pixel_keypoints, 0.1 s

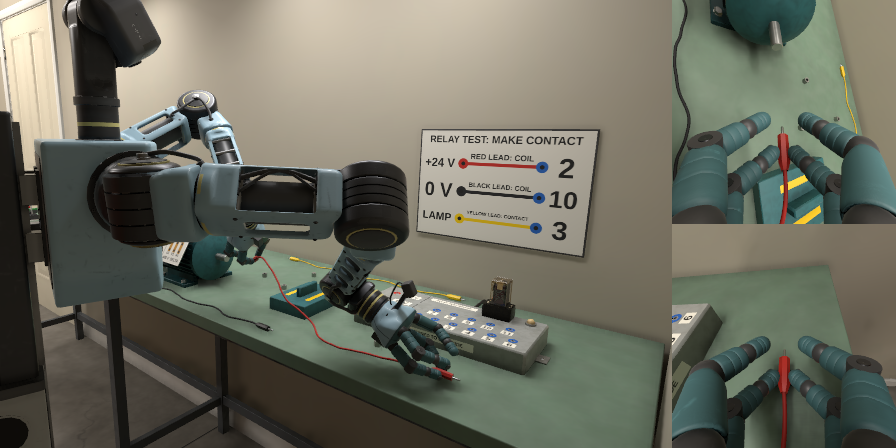R 180 235 760, 76 57 -32, -54 26 -80, 24, tips 19 -20 131, 19 20 131, -19 12 132, -19 -11 132. L -215 70 1102, -8 53 84, 64 -62 45, 24, tips 19 20 131, 19 -20 131, -19 -11 132, -19 12 132. Base. Camera 413, 2 -98 -19

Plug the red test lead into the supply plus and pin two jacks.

R551617472610674497601701494t500500500i500499500m500485494r500515494 L416485496428519494418534497t500500500i500500500m500514495r500485494 B500500500
